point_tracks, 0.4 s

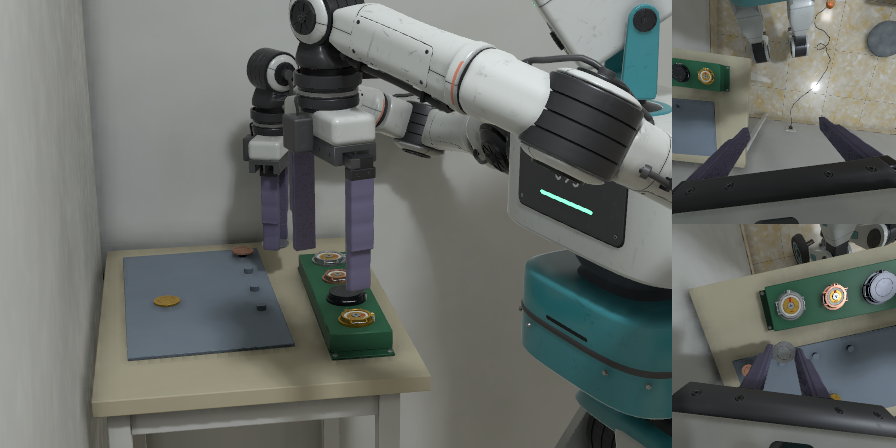R -93 20 1729, 0 95 31, -18 30 -94, 41. L -7 36 1198, 1 95 31, 42 28 -87, 128. Base. Camera 1414, -1 -95 -31
0: (273.4, 160.5, 1.692)
1: (279.2, 229.7, 1.758)
2: (270.0, 242.1, 1.700)
10: (327.6, 147.2, 1.161)
11: (359.1, 278.3, 1.134)
12: (301.7, 236.5, 1.262)
base: (0.000, 0.000, 0.000)

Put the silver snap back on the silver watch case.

0: (319.4, 155.8, 1.675)
1: (324.1, 226.0, 1.739)
2: (316.8, 237.9, 1.685)
10: (327.9, 146.7, 1.161)
11: (359.3, 277.8, 1.134)
12: (301.9, 236.0, 1.262)
